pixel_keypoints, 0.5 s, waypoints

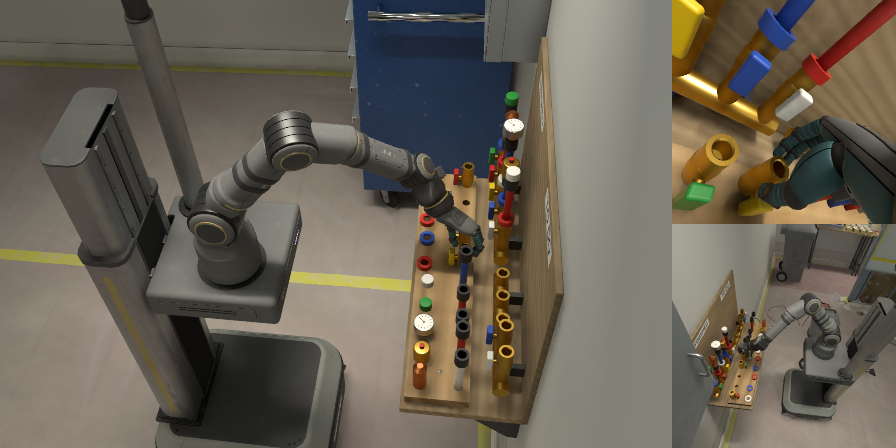R 278 49 1604, 12 68 73, 81 35 -47, 30, tips 13 18 105, 20 60 106, 5 60 106. Base. Camera 1348, -7 -65 -76

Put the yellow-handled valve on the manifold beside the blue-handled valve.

R627476501622530498632537505t500505500i500493500m500490500 B500500500
